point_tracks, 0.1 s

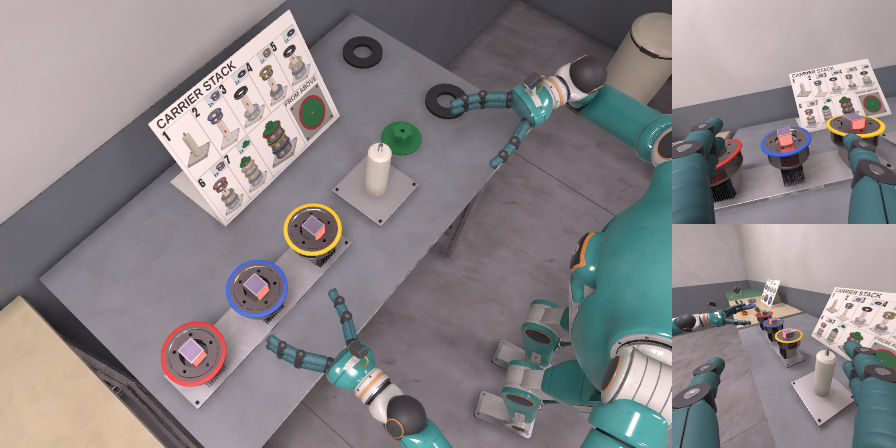R 272 -177 1042, -89 46 4, -40 -81 44, 126, tips 0 -75 146, 12 74 147, -12 74 147. L -53 171 961, -70 -62 35, 69 -50 52, 126, tips 0 75 145, 12 -74 147, -12 -74 147. Base. Camera 1130, 0 -46 -89
0: (531.9, 102.1, 1.037)
1: (495.9, 160.0, 1.010)
2: (457.0, 104.6, 1.074)
3: (0.000, -0.075, 0.146)
4: (0.012, 0.074, 0.147)
5: (-0.012, 0.074, 0.147)
10: (353.2, 367.2, 0.919)
11: (333.6, 295.9, 0.999)
12: (274.1, 344.4, 0.923)
13: (0.000, 0.075, 0.145)
14: (0.012, -0.074, 0.147)
15: (-0.012, -0.074, 0.147)
base: (0.000, 0.000, 0.000)

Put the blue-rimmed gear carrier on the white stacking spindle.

0: (531.9, 102.2, 1.037)
1: (496.0, 160.1, 1.010)
2: (457.1, 104.7, 1.074)
10: (352.0, 368.3, 0.925)
11: (332.1, 296.9, 1.003)
12: (273.4, 350.3, 0.943)
